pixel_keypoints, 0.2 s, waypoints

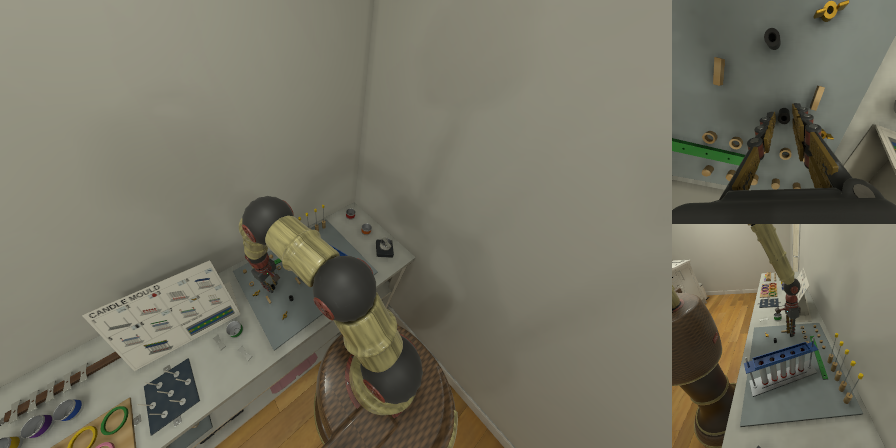R -308 293 1076, 0 65 76, -58 62 -53, 28. Base. Camera 1057, 0 -65 -76

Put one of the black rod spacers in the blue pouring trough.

R429571500438586496433593503 B500500500
